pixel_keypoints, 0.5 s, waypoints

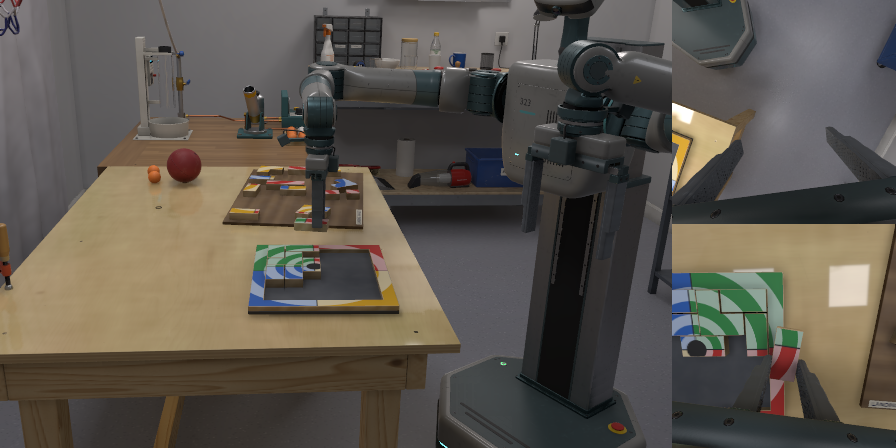R -42 -11 1660, -2 94 33, 10 -33 94, 38. L 354 20 1071, -2 94 33, 58 28 -76, 128. Base. Camera 620, 2 -94 -33

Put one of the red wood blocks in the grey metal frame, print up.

R491445454491526457490515451 L736406500 B500500500
